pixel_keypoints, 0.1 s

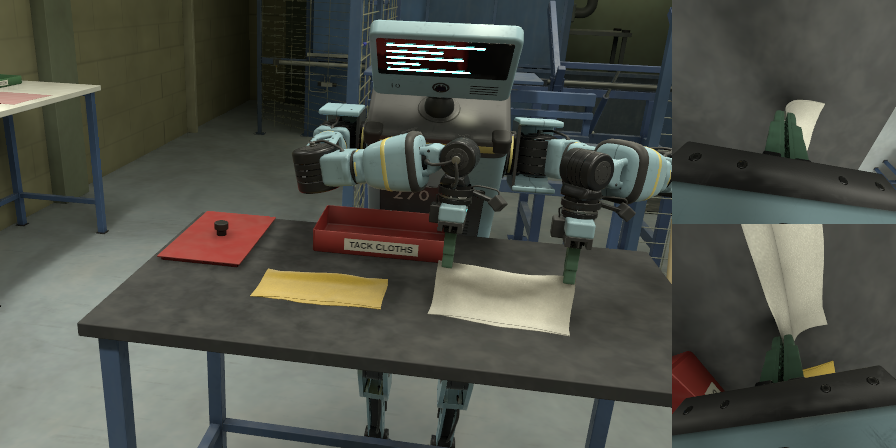R 222 73 1280, -7 96 27, -26 24 -94, 3. L 443 100 1226, -5 96 28, -25 26 -93, 2. Base. Camera 578, 4 -94 -34

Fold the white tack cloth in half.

R616484530610563536609571533 L736504531727592538726587533
